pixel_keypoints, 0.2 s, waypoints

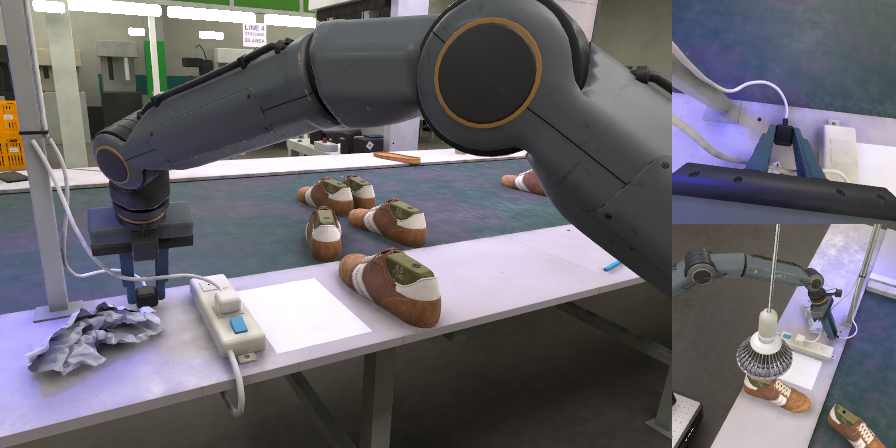R -296 105 758, -23 71 67, 91 -10 41, 31. Camera 360, 3 -96 -30

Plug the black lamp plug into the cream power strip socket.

R307488508302570516316567499
